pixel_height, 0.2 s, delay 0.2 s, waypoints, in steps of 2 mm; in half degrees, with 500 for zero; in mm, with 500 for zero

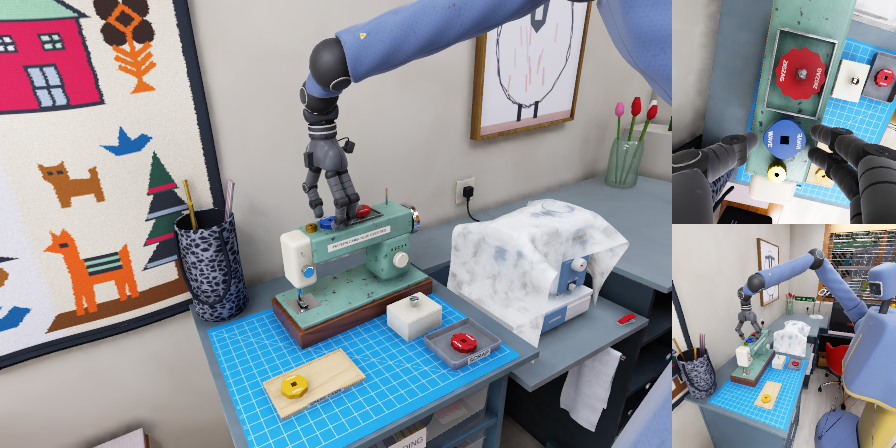R -39 354 867, 0 100 0, 63 0 -78, 61, tips 0 -42 176, 15 41 178, -15 41 178. Camera 1447, -3 40 92, 100 7 0

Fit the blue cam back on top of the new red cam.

R329215545500501500501t500500500i500500500m500500500
